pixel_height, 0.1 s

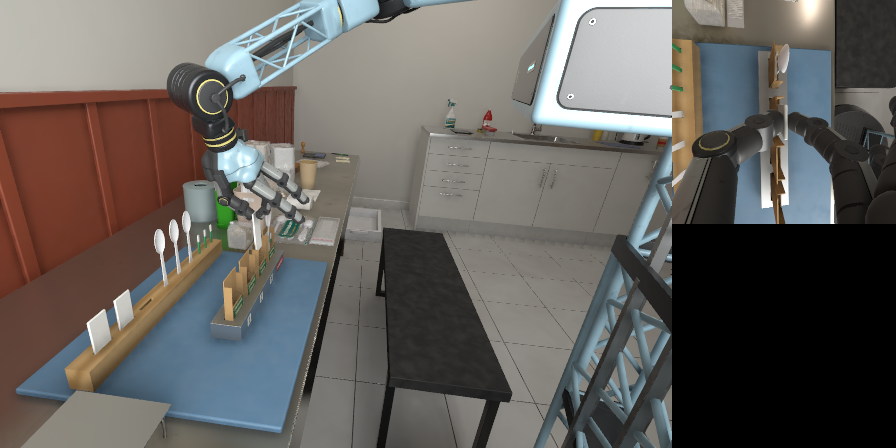R -165 278 738, 21 89 40, 97 -16 -17, 0, tips 0 -11 177, 30 110 167, 0 12 178, -30 111 168. Base. Camera 482, 2 37 93, 100 -7 0

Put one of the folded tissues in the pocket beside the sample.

R253219182500500500501t500504498i500500500m500494498r500500500 B500500500
